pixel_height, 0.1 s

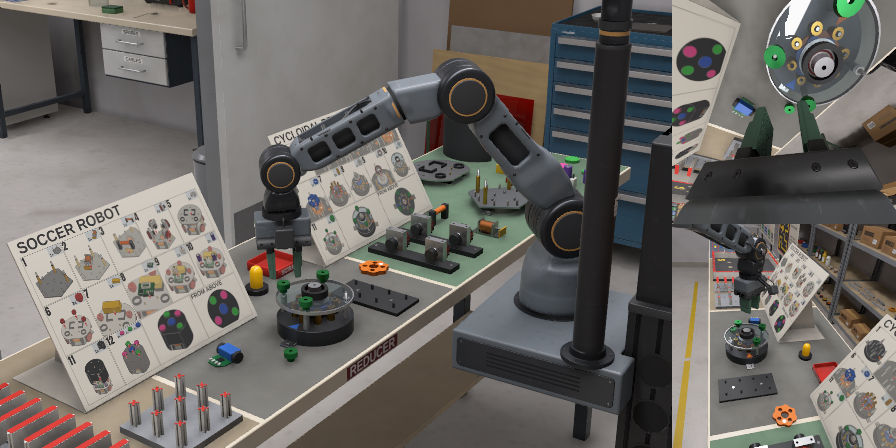R -104 757 1680, 1 100 0, 99 -1 13, 33. Base. Camera 899, -1 37 93, 100 2 0

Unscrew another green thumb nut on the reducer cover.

R282265139501554500500 B500500500
